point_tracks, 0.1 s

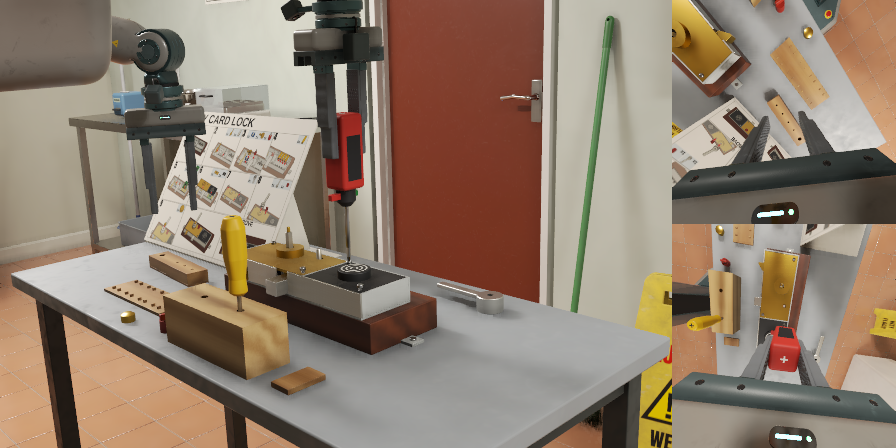R 11 -109 1108, 5 97 24, 74 -19 64, 42. L -279 -34 1337, 5 97 24, -98 10 -19, 54. Base. Camera 417, -5 -97 -24
0: (339.0, 61.0, 1.080)
1: (326.9, 149.5, 1.088)
2: (358.6, 143.8, 1.128)
10: (166.0, 133.8, 1.308)
11: (151.1, 205.2, 1.330)
12: (194.6, 201.3, 1.344)
base: (0.000, 0.000, 0.000)

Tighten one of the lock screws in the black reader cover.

0: (339.6, 66.6, 1.081)
1: (330.2, 154.4, 1.094)
2: (356.1, 149.6, 1.126)
10: (166.2, 133.9, 1.308)
11: (151.3, 205.2, 1.330)
12: (194.8, 201.3, 1.344)
